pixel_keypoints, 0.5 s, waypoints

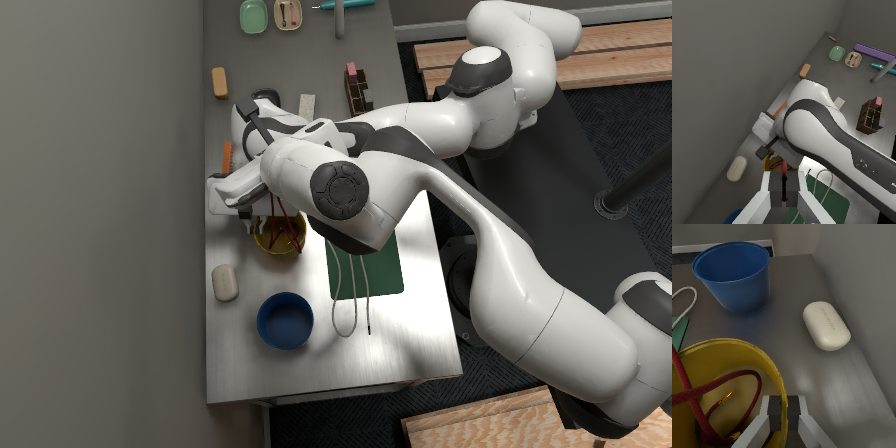R -183 10 1103, -1 96 29, -100 -2 3, 4. L -116 -110 799, -43 -26 86, 79 -57 23, 3. Camera 1087, -1 -38 -93

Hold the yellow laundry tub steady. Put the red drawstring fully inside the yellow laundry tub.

R417428501423505501415505500 L471495694442473662435483663
